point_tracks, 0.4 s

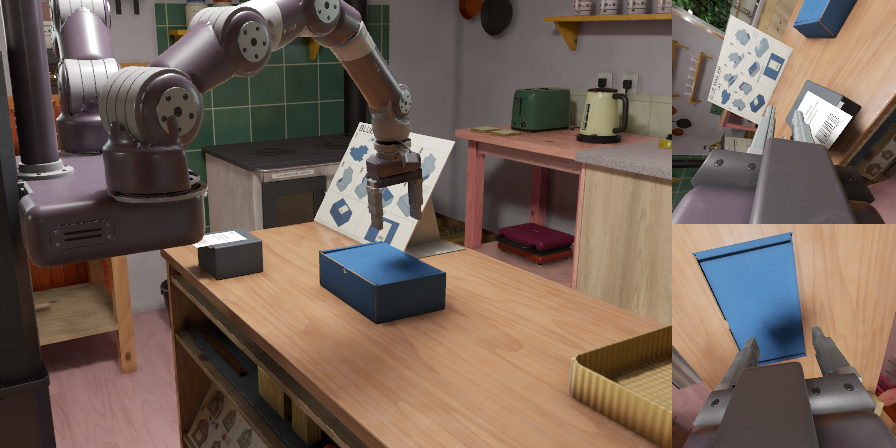R 117 -13 1370, 8 94 34, 89 -23 41, 76. L -294 -48 1523, 89 25 37, -20 96 -18, 26. Base. Camera 516, -1 -96 -26
0: (392.2, 155.9, 1.329)
1: (374.1, 221.7, 1.350)
2: (416.6, 210.7, 1.389)
10: (142.0, 185.5, 1.478)
11: (195.2, 211.0, 1.519)
12: (200.2, 190.7, 1.527)
base: (0.000, 0.000, 0.000)

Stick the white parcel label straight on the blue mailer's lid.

0: (392.0, 156.2, 1.329)
1: (373.9, 222.1, 1.350)
2: (416.5, 210.9, 1.389)
10: (106.5, 198.4, 1.475)
11: (161.2, 222.6, 1.515)
12: (166.7, 202.1, 1.511)
